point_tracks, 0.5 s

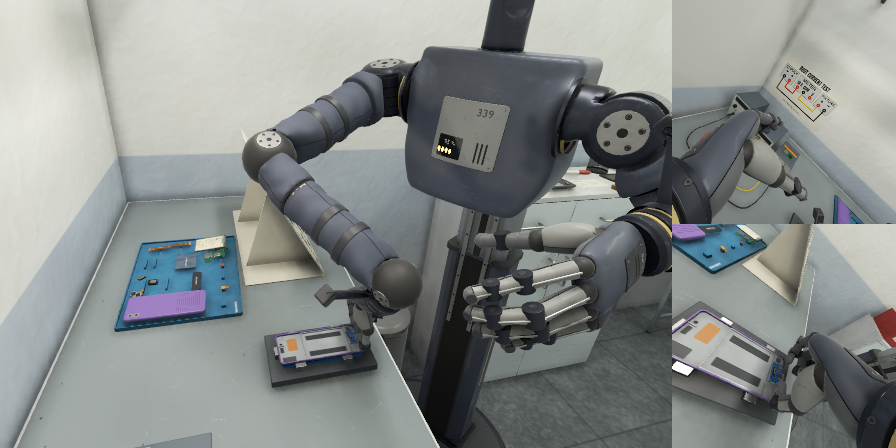R 41 208 756, -6 88 47, -21 -48 86, 17, tips 17 25 106, 17 69 108, 6 44 75, -10 40 66, -21 39 60. L 139 40 376, -90 9 43, 37 -39 84, 96, tips 15 12 123, 21 -106 124, 4 -106 125, -13 -107 122, -28 -104 102. Base. Camera 555, 5 -89 -45
0: (362.2, 281.8, 0.699)
1: (359.0, 340.0, 0.741)
2: (354.1, 326.3, 0.772)
3: (0.017, 0.025, 0.106)
4: (0.017, 0.069, 0.108)
5: (0.006, 0.044, 0.075)
6: (-0.010, 0.040, 0.066)
7: (-0.021, 0.039, 0.060)
10: (638.9, 258.8, 0.324)
11: (485.7, 239.6, 0.425)
12: (478.9, 299.9, 0.327)
13: (0.015, 0.012, 0.123)
14: (0.021, -0.106, 0.124)
15: (0.004, -0.106, 0.125)
16: (-0.013, -0.107, 0.122)
17: (-0.028, -0.104, 0.102)
base: (0.000, 0.000, 0.000)

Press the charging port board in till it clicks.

0: (353.5, 274.2, 0.726)
1: (352.6, 333.7, 0.758)
2: (348.0, 321.8, 0.791)
5: (0.005, 0.044, 0.074)
6: (-0.011, 0.040, 0.066)
7: (-0.022, 0.039, 0.060)
10: (638.3, 258.4, 0.324)
11: (485.4, 239.4, 0.425)
12: (478.5, 299.5, 0.327)
